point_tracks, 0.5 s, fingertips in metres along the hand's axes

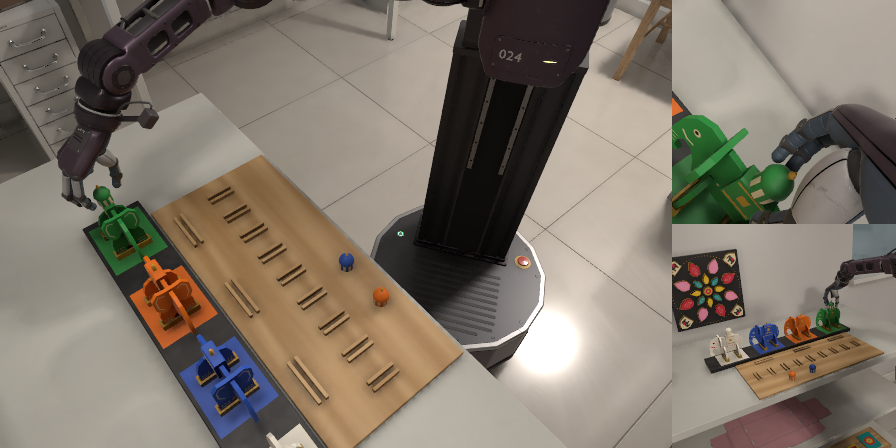R -374 -52 825, 0 58 81, -63 63 -45, 39, tips 13 14 104, 20 66 105, 5 66 105, -9 35 51, -18 34 46. Base. Camera 1536, -1 -62 -79
0: (70.2, 136.8, 0.728)
1: (116.7, 179.9, 0.839)
2: (85.8, 202.0, 0.812)
3 thumb: (0.013, 0.014, 0.104)
4 index: (0.020, 0.066, 0.105)
5 middle: (0.005, 0.066, 0.105)
6 ring: (-0.009, 0.035, 0.051)
7 little: (-0.018, 0.034, 0.046)
base: (0.000, 0.000, 0.000)

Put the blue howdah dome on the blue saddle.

0: (111.0, 120.9, 0.694)
1: (153.5, 168.7, 0.804)
2: (122.8, 190.9, 0.778)
3 thumb: (0.013, 0.013, 0.104)
4 index: (0.020, 0.065, 0.105)
5 middle: (0.005, 0.064, 0.105)
6 ring: (-0.008, 0.034, 0.055)
7 little: (-0.018, 0.032, 0.050)
